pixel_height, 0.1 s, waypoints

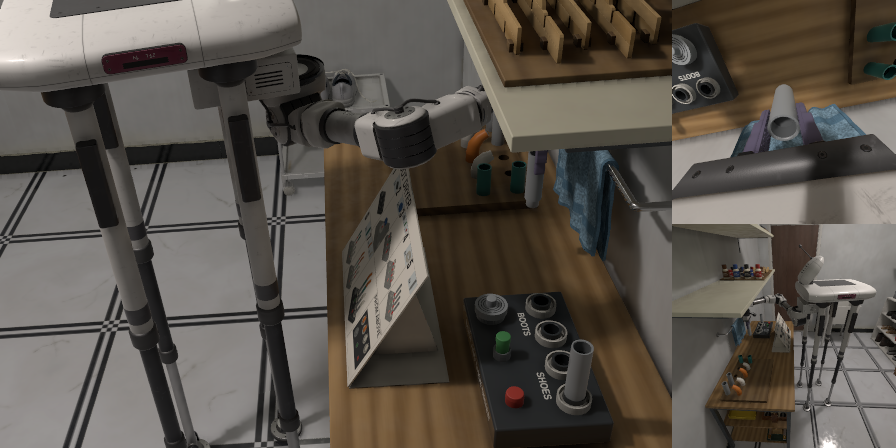R 358 832 1342, 0 100 0, -3 0 100, 34. Base. Camera 1091, -4 58 81, 100 7 0

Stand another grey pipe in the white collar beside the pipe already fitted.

R540179254500500500490 B500500500
